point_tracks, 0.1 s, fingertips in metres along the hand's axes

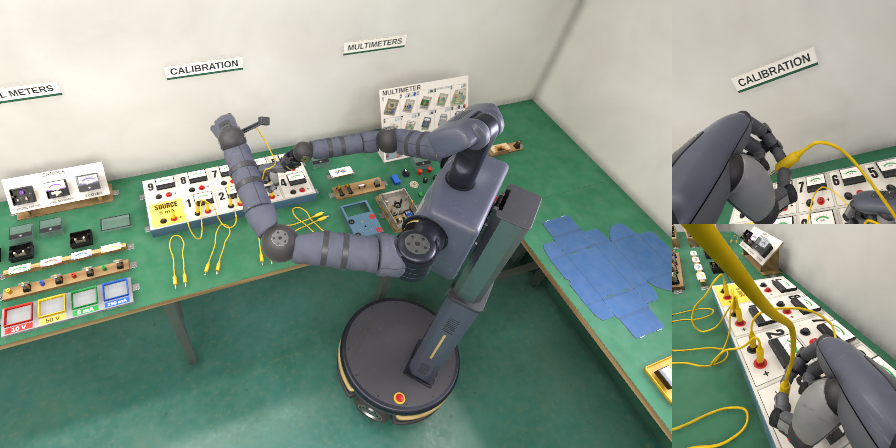R -274 -119 1673, -31 88 36, -91 -39 17, 1, tips 18 34 107, 19 56 109, 7 45 63, -10 43 56, -22 42 51. L -307 -273 1409, 3 21 98, 50 84 -20, 0, tips 17 -36 105, 19 -55 107, 7 -45 63, -10 -43 56, -22 -41 51. Base. Camera 1343, 8 -62 -78
0: (269.0, 160.5, 1.629)
1: (263.2, 191.8, 1.671)
2: (258.2, 189.7, 1.674)
3 thumb: (0.018, 0.034, 0.107)
4 index: (0.019, 0.056, 0.109)
5 middle: (0.007, 0.045, 0.063)
6 ring: (-0.010, 0.043, 0.056)
7 little: (-0.022, 0.042, 0.051)
10: (225.8, 117.9, 1.292)
11: (237.4, 137.5, 1.407)
12: (234.5, 132.3, 1.411)
13 thumb: (0.017, -0.036, 0.105)
14 index: (0.019, -0.055, 0.107)
15 middle: (0.007, -0.045, 0.063)
16 ring: (-0.010, -0.043, 0.056)
17 little: (-0.022, -0.041, 0.051)
base: (0.000, 0.000, 0.000)

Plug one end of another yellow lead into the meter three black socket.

0: (269.0, 162.1, 1.636)
1: (263.1, 193.3, 1.677)
2: (258.3, 191.2, 1.681)
3 thumb: (0.021, 0.058, 0.092)
4 index: (0.024, 0.033, 0.091)
6 ring: (-0.011, 0.042, 0.057)
7 little: (-0.021, 0.041, 0.051)
10: (226.0, 121.9, 1.305)
11: (237.5, 140.9, 1.420)
12: (234.6, 135.8, 1.424)
13 thumb: (0.022, -0.055, 0.094)
14 index: (0.024, -0.036, 0.092)
17 little: (-0.021, -0.041, 0.052)
base: (0.000, 0.000, -0.001)
